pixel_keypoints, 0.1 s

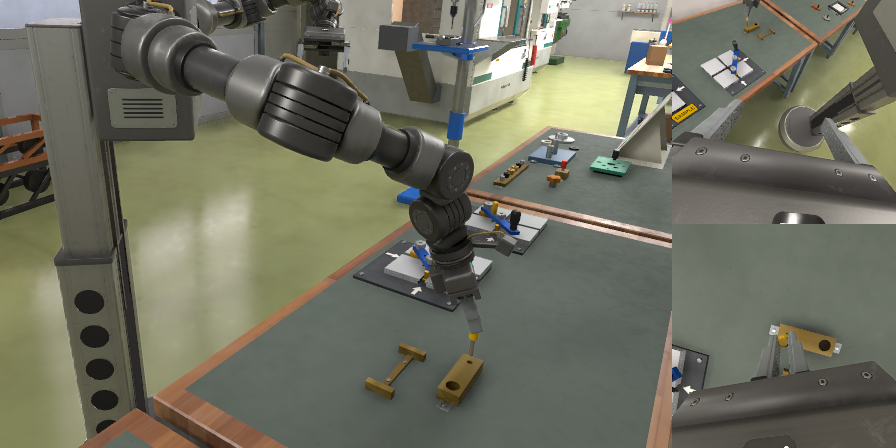R 231 164 927, 34 88 33, -11 39 -92, 13. L -35 -423 1483, -4 88 -46, -100 -5 -1, 110. Base. Camera 610, 4 -92 -40

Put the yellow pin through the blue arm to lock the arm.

R619504489638594484639604496 L488214500 B500500500
